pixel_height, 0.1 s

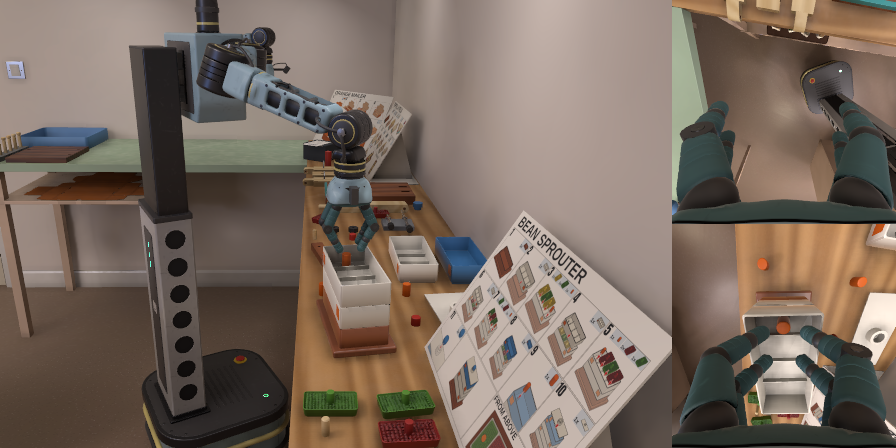R 29 388 1022, 0 100 0, 99 0 17, 31, tips 19 -22 131, 19 25 131, -19 21 131, -19 -21 131. L -251 240 2048, 0 100 1, 16 1 -99, 112, tips 19 66 131, 19 -66 131, -19 -66 131, -19 66 131. Base. Camera 543, 0 32 95, 100 -1 0

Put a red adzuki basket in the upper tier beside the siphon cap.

R350221185499500500493t500503500i500495500m500498500r500502500 L264101302500500500500i500500500m500500500 B500500500
